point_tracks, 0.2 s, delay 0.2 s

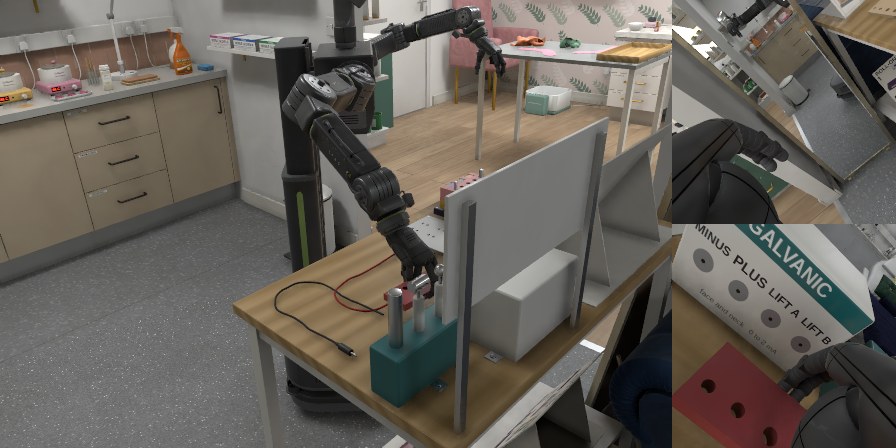R 159 116 1092, 7 90 43, 63 30 -72, 50, tips 12 8 105, 20 71 105, 5 71 105, -8 33 50, -18 33 46. L 516 -513 1937, 6 90 43, -69 -27 67, 77, tips 13 5 105, 20 -84 106, 5 -84 106, -8 -34 55, -18 -33 50. Base. Camera 1495, -6 -90 -43
0: (417.8, 227.6, 1.040)
1: (405.0, 277.2, 1.117)
2: (432.0, 290.9, 1.067)
3: (0.012, 0.008, 0.105)
4: (0.020, 0.071, 0.105)
5: (0.005, 0.071, 0.105)
6: (-0.008, 0.033, 0.050)
7: (-0.018, 0.033, 0.046)
10: (489.1, 34.7, 1.885)
11: (475.1, 70.3, 1.969)
12: (499.8, 73.0, 1.905)
13: (0.013, 0.005, 0.105)
14: (0.020, -0.084, 0.106)
15: (0.005, -0.084, 0.106)
16: (-0.008, -0.034, 0.055)
17: (-0.018, -0.033, 0.050)
base: (0.000, 0.000, 0.000)

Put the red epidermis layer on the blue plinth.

0: (425.1, 193.8, 1.065)
1: (411.7, 247.6, 1.130)
2: (438.2, 253.0, 1.104)
3: (0.014, 0.039, 0.098)
4: (0.019, 0.056, 0.103)
5: (0.005, 0.054, 0.101)
6: (-0.008, 0.034, 0.049)
7: (-0.018, 0.034, 0.044)
10: (489.0, 34.7, 1.886)
11: (475.0, 70.3, 1.970)
12: (499.8, 73.0, 1.905)
13: (0.013, 0.006, 0.105)
17: (-0.018, -0.033, 0.049)
